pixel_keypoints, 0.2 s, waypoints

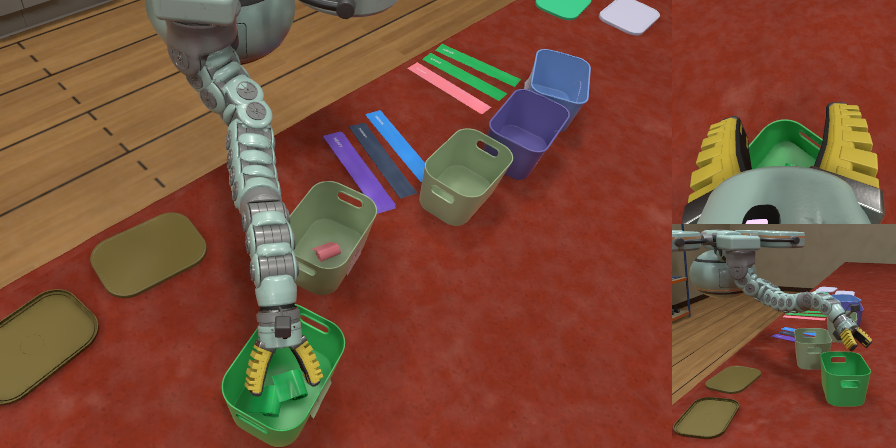R -83 258 908, 9 99 -4, -94 7 -33, 68. Camera 1099, 10 -62 -78

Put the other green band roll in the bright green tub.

R441626494480730494415747487
